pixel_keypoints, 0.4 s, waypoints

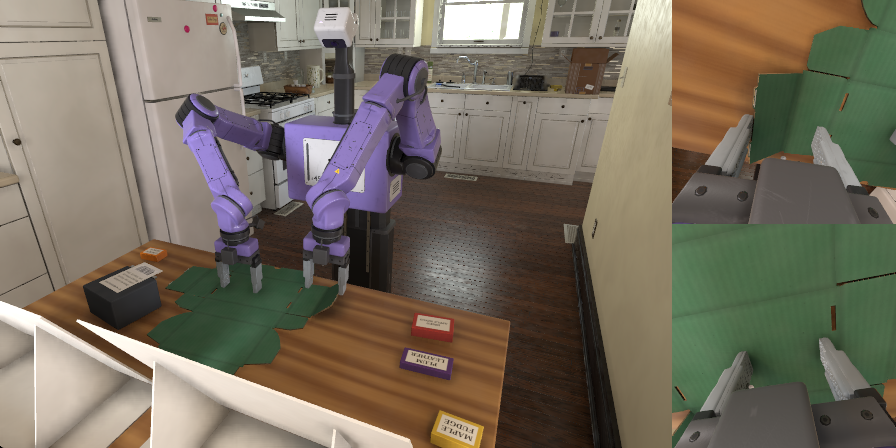R -239 150 1064, 1 92 40, -95 -12 29, 80. L -24 140 983, -3 91 42, -95 -16 26, 71. Base. Camera 582, -1 -91 -41

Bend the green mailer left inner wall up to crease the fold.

R400529505422597505388588505 L497533501478595500511606503 B500500500
